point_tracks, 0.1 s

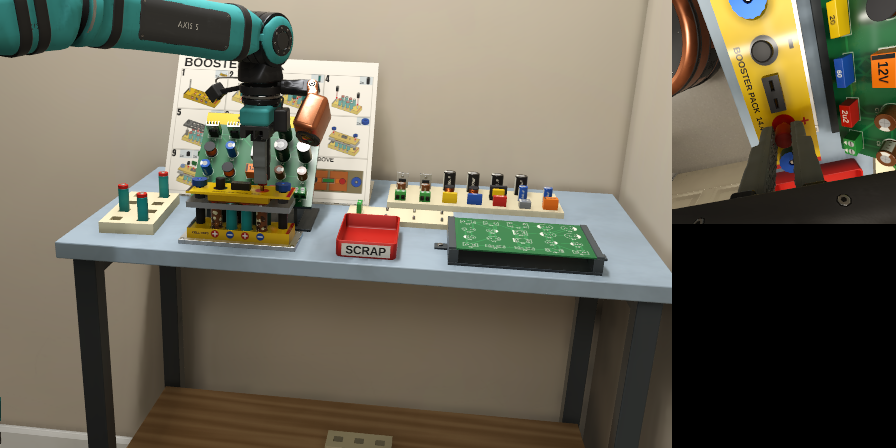R -124 -83 1321, -2 95 32, 13 -31 94, 15. Camera 1312, 3 -95 -32
0: (260.4, 102.4, 1.283)
1: (258.9, 176.3, 1.305)
2: (263.3, 171.0, 1.338)

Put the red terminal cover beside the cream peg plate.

0: (260.6, 92.1, 1.279)
1: (259.9, 165.4, 1.307)
2: (262.5, 162.5, 1.326)
